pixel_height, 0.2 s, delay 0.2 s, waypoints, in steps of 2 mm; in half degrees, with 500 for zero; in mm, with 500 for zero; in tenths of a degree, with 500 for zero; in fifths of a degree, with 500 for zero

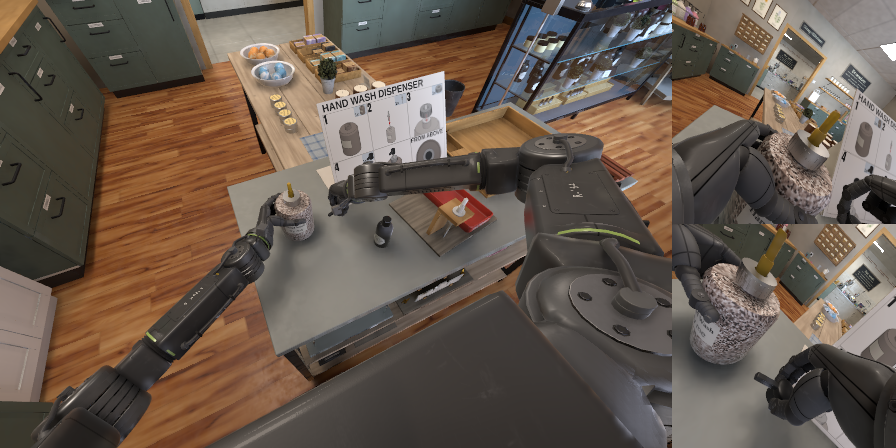R 9 551 449, 0 100 -1, -51 0 86, 17, tips 13 25 104, 20 54 105, 5 56 105, -8 36 47, -18 35 43. L -116 524 432, 77 26 58, 60 0 -80, 81, tips 13 15 100, 18 -91 103, 3 -91 104, -11 -89 102, -24 -87 87. Base. Head -25 54. Camera 1482, 0 81 59, 100 0 0

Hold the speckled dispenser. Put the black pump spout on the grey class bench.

R339218443501512500485t501513496i499494498m500493498r500500499l500500500 L291206479499501501499t499494503i500504501m500501501r500502501l500499500 B500500500
